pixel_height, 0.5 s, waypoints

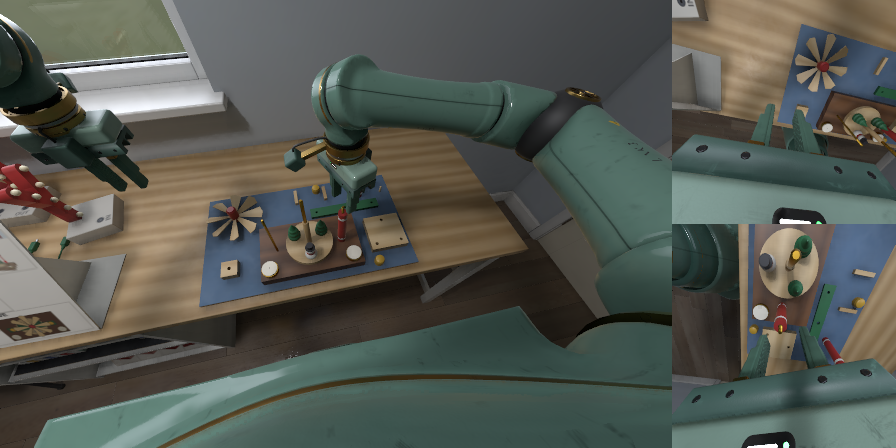R 16 367 285, 0 100 0, -57 1 82, 42. L -377 309 279, 0 100 0, 98 0 21, 26. Base. Camera 569, 0 85 52, 100 0 0

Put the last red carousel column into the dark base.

R355162214500515501500 L129181259
